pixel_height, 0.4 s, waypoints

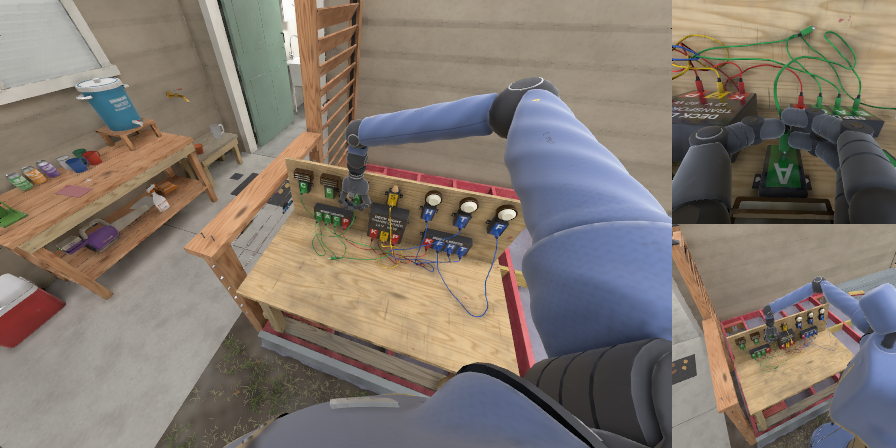R 80 690 763, 1 100 6, -94 -1 34, 0, tips 0 -10 158, 15 6 160, -15 16 159. Camera 919, 0 72 69, 100 0 0

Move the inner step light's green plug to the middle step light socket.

R352211229500500500500t500511494i500491495m500491496
